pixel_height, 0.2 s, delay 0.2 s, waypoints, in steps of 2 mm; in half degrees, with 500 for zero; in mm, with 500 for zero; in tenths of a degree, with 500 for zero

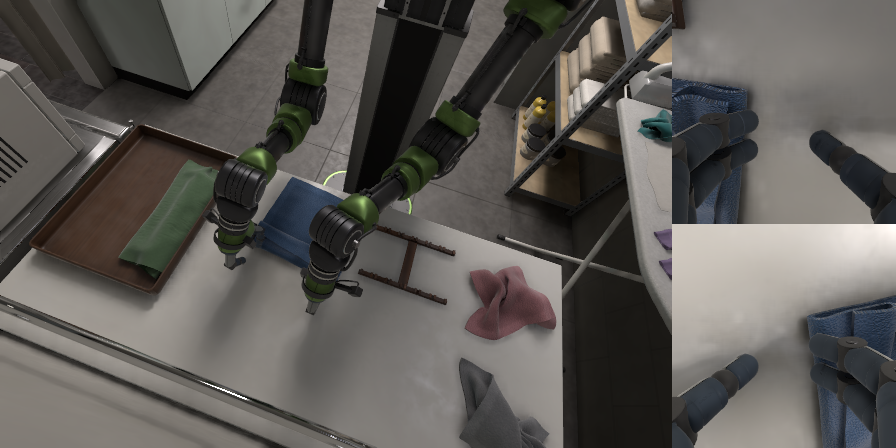R -146 741 328, 7 99 13, 48 -15 87, 36, tips 0 -27 145, 12 26 147, -12 26 147. L 34 741 233, 5 99 13, -37 14 -92, 35, tips 0 27 145, 12 -26 146, -12 -26 147. Base. Camera 1628, 8 87 48, 100 -9 0

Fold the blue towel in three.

R250247439501500500501t500500500i500500500m500500500 L322287438499500500501t500500500i500500500m500500499
